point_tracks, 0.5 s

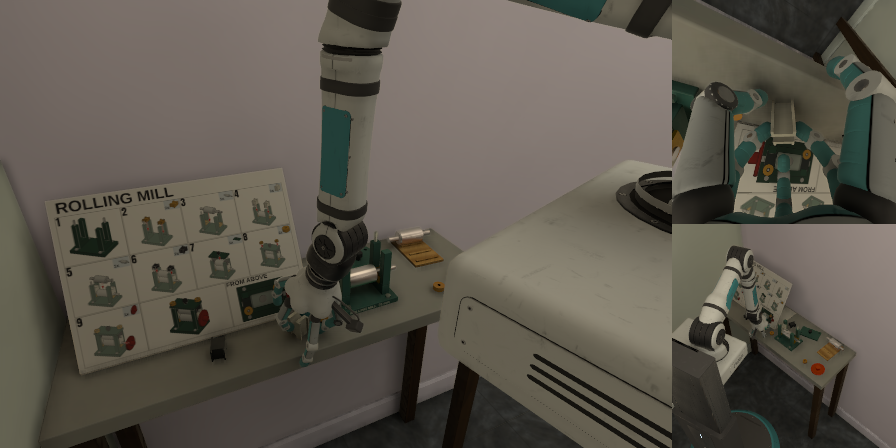R -73 196 781, -31 69 65, -94 -30 -13, 67, tips 0 -42 147, 76 -25 147, 12 14 147, -37 51 147, -19 -7 146. Base. Camera 1364, 0 -89 -46
0: (315.3, 285.6, 0.703)
1: (319.0, 327.1, 0.787)
2: (277.4, 315.4, 0.775)
3: (0.000, -0.042, 0.147)
4: (0.076, -0.025, 0.147)
5: (0.012, 0.014, 0.147)
6: (-0.037, 0.051, 0.147)
7: (-0.019, -0.007, 0.146)
base: (0.000, 0.000, 0.000)

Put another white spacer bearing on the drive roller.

0: (321.4, 274.3, 0.688)
1: (320.1, 316.4, 0.771)
2: (285.3, 305.7, 0.761)
3: (0.000, -0.043, 0.147)
5: (0.003, 0.008, 0.141)
7: (-0.010, -0.001, 0.142)
